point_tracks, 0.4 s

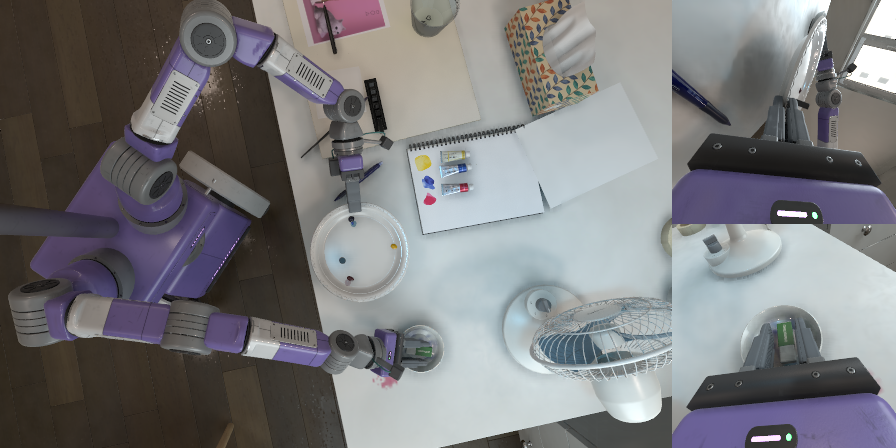R 197 299 1036, 87 14 48, -13 99 -5, 32. L 42 -41 1016, 11 93 34, 7 33 -94, 7. Camera 1825, 0 -5 -100
0: (377.5, 351.3, 0.978)
1: (421.2, 340.4, 1.037)
2: (418.5, 362.7, 1.034)
10: (347.9, 152.9, 0.975)
11: (354.0, 206.6, 1.003)
12: (352.7, 203.1, 1.029)

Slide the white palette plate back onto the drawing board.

0: (368.8, 346.0, 0.938)
1: (415.0, 333.5, 0.997)
2: (411.8, 359.4, 0.994)
10: (347.8, 152.9, 0.975)
11: (353.8, 206.1, 1.006)
12: (352.8, 203.5, 1.025)
